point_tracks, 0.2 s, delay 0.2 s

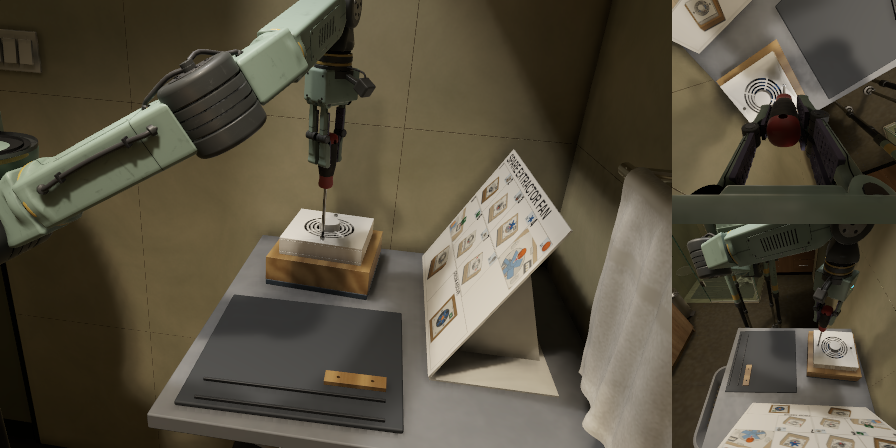R -14 -127 957, -6 92 39, -67 25 -70, 31. Base. Camera 522, 7 -92 -39
0: (331.1, 83.5, 0.910)
1: (336.6, 149.8, 0.975)
2: (317.0, 154.4, 0.939)
base: (0.000, 0.000, 0.000)

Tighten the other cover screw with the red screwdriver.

0: (330.4, 84.7, 0.911)
1: (337.5, 153.8, 0.959)
2: (315.3, 152.6, 0.957)
